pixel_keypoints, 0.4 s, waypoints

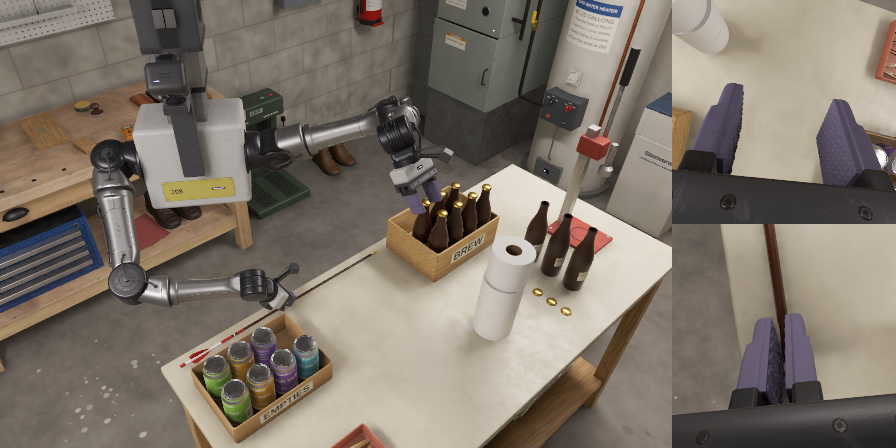R -141 226 1660, 50 32 80, 63 50 -60, 7. L 211 -50 1286, 42 88 20, -70 46 -54, 54. Base. Camera 1264, -1 -76 -65

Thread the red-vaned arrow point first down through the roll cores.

R429593496451604495454610498 B500500500
